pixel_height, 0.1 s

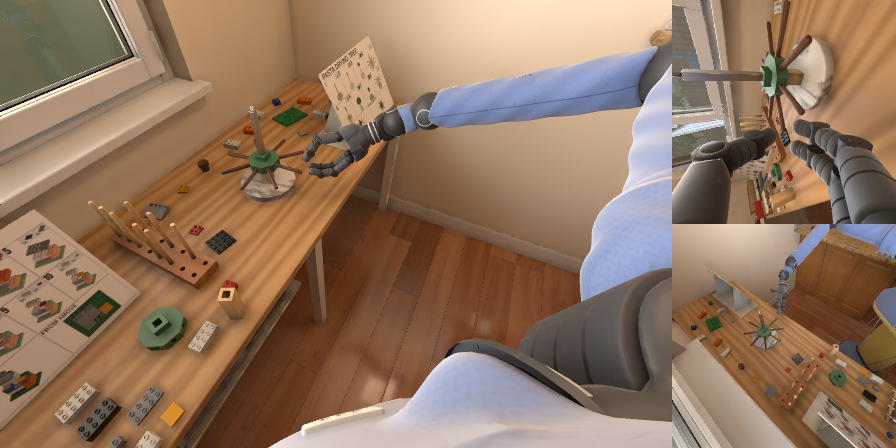R -72 545 701, -90 43 -11, 44 90 -3, 18, tips 0 -21 176, 15 20 178, -15 19 178. Base. Camera 688, 0 76 65, 100 0 0

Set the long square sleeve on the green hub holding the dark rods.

R312161147500500500501t500498500i500501500m500502500
